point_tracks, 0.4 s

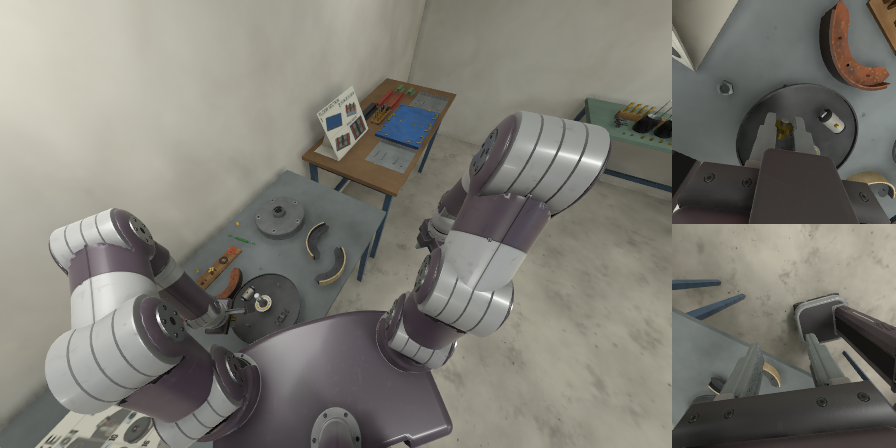R 270 92 678, 0 59 81, 17 80 -58, 54. L -346 311 734, -11 46 88, 0 -89 46, 22. Base. Camera 913, 0 -59 -81
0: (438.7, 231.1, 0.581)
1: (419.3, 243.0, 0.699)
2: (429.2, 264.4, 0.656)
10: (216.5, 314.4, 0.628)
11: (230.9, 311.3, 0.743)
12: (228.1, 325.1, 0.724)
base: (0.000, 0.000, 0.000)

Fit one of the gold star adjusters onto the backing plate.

0: (438.7, 231.1, 0.581)
1: (419.2, 242.9, 0.700)
2: (429.1, 264.3, 0.657)
10: (237.9, 316.6, 0.624)
11: (248.9, 318.7, 0.732)
12: (251.9, 326.9, 0.720)
